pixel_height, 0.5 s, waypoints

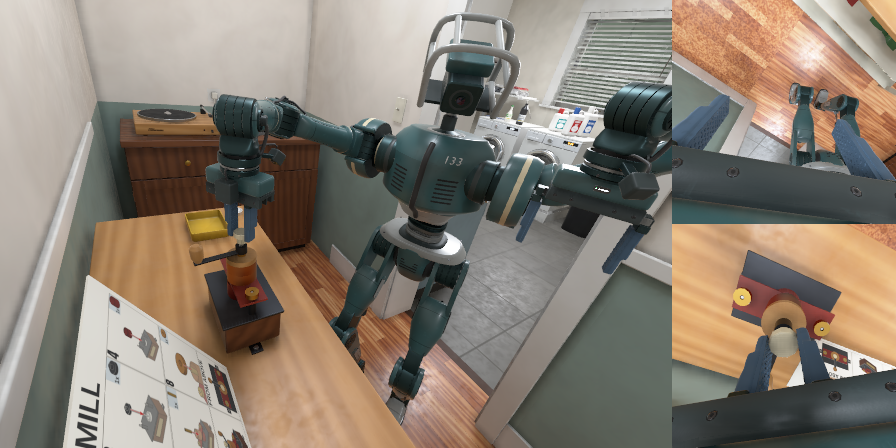R -140 306 498, 0 100 1, 92 1 -40, 28. L 392 213 405, 0 100 0, -82 0 57, 110. Base. Camera 529, 6 47 88, 99 -13 0

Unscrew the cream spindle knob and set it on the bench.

R230218240500525500490 B500500500
